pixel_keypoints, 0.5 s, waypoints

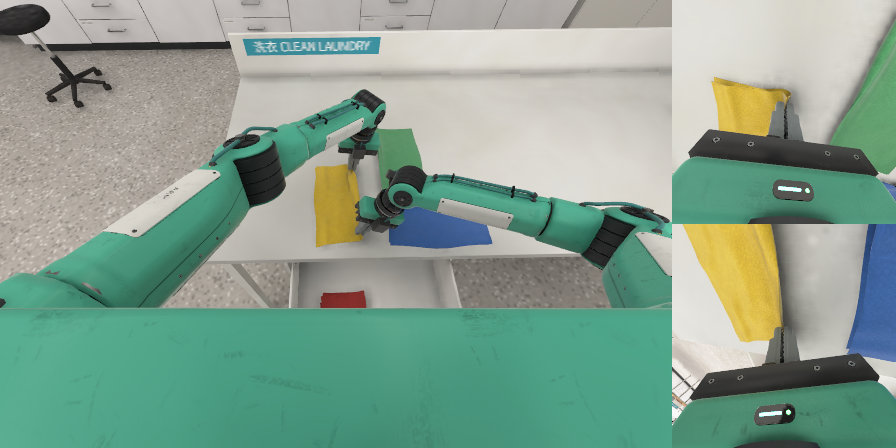R 67 17 761, -41 46 79, 91 19 37, 2. L 50 -182 873, -13 49 86, 99 5 12, 2. Base. Head 0 60. Camera 1493, 0 -49 -87

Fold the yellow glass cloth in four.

R548475500518506496529510504 L523368500521412501510411499 B500500500 E500499
